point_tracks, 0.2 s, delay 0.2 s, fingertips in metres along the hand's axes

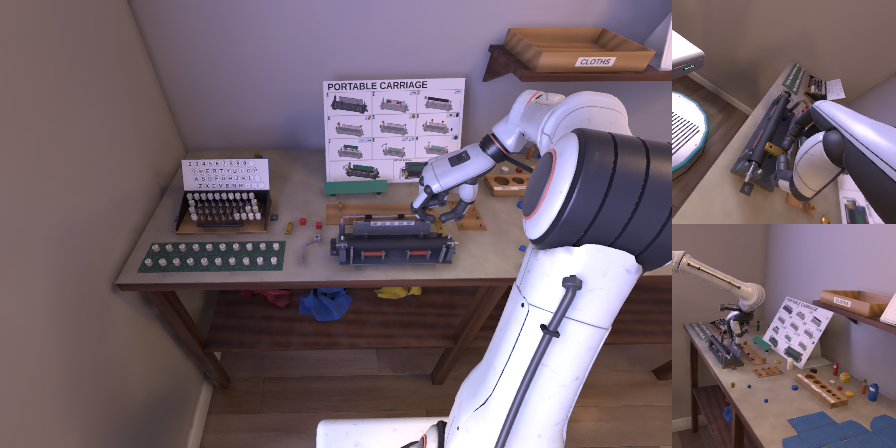R 239 -6 765, -1 71 70, -100 -1 0, 0, tips 24 51 154, 26 81 156, 9 64 89, -14 60 80, -31 60 72. Base. Camera 628, 0 -71 -71
0: (447.6, 180.2, 0.681)
1: (438.8, 220.5, 0.765)
2: (430.4, 220.4, 0.765)
3 thumb: (0.024, 0.051, 0.154)
4 index: (0.026, 0.081, 0.156)
5 middle: (0.009, 0.064, 0.089)
6 ring: (-0.014, 0.060, 0.080)
7 little: (-0.031, 0.060, 0.072)
base: (0.000, 0.000, 0.000)

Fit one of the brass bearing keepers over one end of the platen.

0: (464.2, 190.0, 0.680)
1: (454.1, 229.7, 0.763)
2: (445.7, 229.5, 0.764)
3 thumb: (0.026, 0.063, 0.149)
4 index: (0.028, 0.070, 0.150)
6 ring: (-0.014, 0.061, 0.080)
